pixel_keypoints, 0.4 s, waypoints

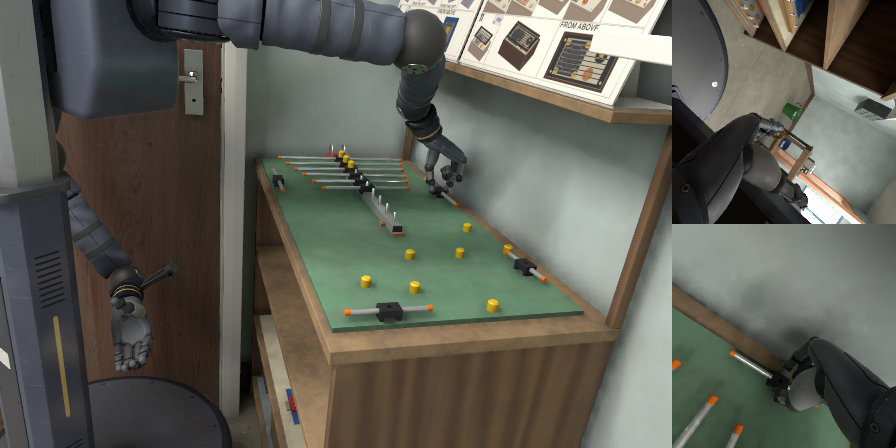R 245 -86 1267, -9 92 39, 97 -2 26, 10, tips 15 28 125, 15 62 126, 6 44 74, -10 40 66, -22 39 60. L -383 196 994, 11 -10 -99, -40 -92 5, 96, tips 15 12 123, 21 -106 124, 4 -106 125, -13 -107 122, -28 -104 102. Base. Camera 1217, 9 -92 -38

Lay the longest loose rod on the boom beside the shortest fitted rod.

R612358494600433495608433493t502516496i503484494m500500497r500500497l501500497 L308649500 B500500500
